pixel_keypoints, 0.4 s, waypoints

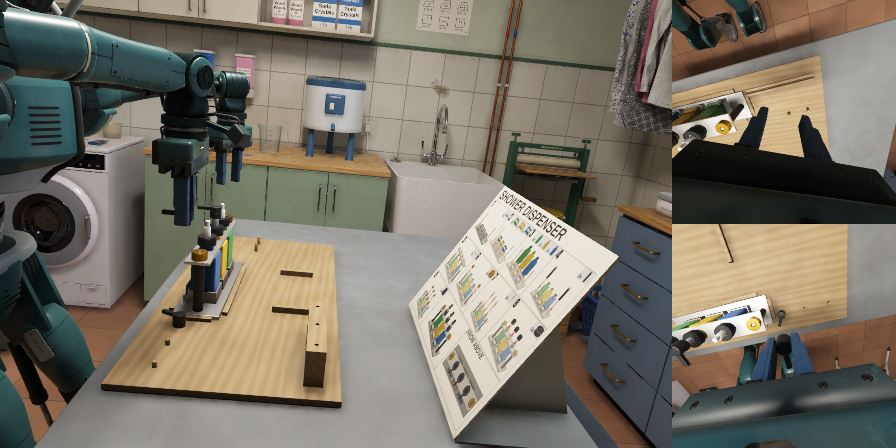R -233 -13 817, -9 96 27, 1 27 -96, 20. L -250 -107 1235, -10 96 26, 44 -19 88, 44. Base. Camera 426, 10 -96 -26

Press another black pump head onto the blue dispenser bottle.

R370351599369456583366459608 L395352500400428500384432500 B500500500
